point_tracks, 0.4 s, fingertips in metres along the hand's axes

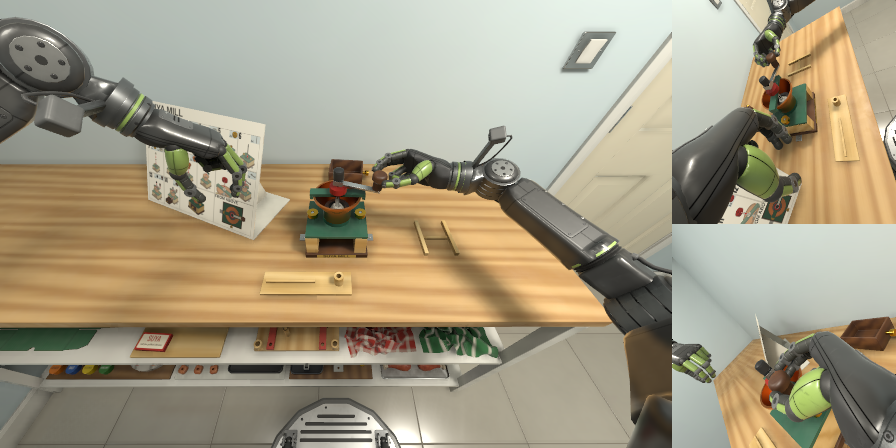R 99 -99 497, -92 38 -10, -37 -73 58, 24, tips 15 27 124, 24 67 125, 6 66 125, -10 43 56, -22 42 51. L -207 -56 410, -1 71 70, -91 29 -30, 40, tips 15 -19 124, 24 -74 125, 7 -74 125, -10 -40 66, -21 -39 60. Base. Head 0 46. Camera 499, 0 -70 -72
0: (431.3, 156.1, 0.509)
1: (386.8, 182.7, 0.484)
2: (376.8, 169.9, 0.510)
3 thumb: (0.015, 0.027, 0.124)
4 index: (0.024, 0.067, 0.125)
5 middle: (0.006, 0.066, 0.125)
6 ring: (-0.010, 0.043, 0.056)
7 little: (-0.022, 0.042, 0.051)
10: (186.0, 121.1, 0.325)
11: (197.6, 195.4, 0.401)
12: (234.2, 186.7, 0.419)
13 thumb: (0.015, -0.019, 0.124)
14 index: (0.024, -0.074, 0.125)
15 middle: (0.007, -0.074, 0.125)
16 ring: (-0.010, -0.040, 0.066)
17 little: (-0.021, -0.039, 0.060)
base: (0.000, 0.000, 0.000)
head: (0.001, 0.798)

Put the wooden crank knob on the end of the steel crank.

0: (429.6, 154.3, 0.514)
1: (383.8, 178.3, 0.493)
2: (377.3, 170.1, 0.510)
3 thumb: (0.016, 0.043, 0.119)
4 index: (0.022, 0.056, 0.122)
5 middle: (0.006, 0.061, 0.123)
7 little: (-0.021, 0.041, 0.052)
10: (185.9, 121.2, 0.326)
11: (197.6, 195.3, 0.401)
12: (234.1, 186.7, 0.419)
13 thumb: (0.015, -0.018, 0.124)
17 little: (-0.021, -0.039, 0.059)
head: (0.002, 0.798)
